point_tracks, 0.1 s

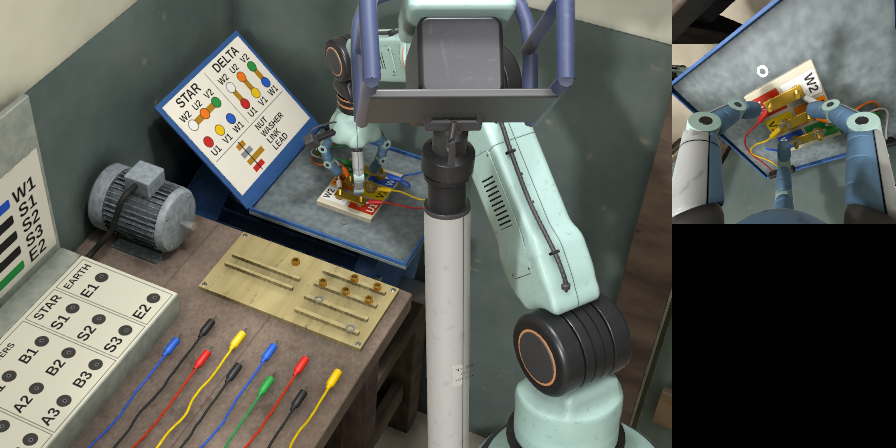R 36 -87 1991, 3 75 66, -7 -65 75, 59, tips 0 -37 145, 32 19 145, -32 19 145. Base. Camera 1344, 2 -74 -67
0: (354.0, 119.1, 1.913)
1: (357.2, 188.0, 1.962)
2: (353.4, 160.5, 2.021)
3: (0.000, -0.037, 0.145)
4: (0.032, 0.019, 0.145)
5: (-0.032, 0.019, 0.145)
base: (0.000, 0.000, 0.000)

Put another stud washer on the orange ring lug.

0: (356.9, 133.6, 1.883)
1: (363.3, 205.5, 1.926)
2: (358.8, 174.0, 1.995)
3: (0.000, -0.043, 0.145)
4: (0.037, 0.021, 0.146)
5: (-0.037, 0.022, 0.145)
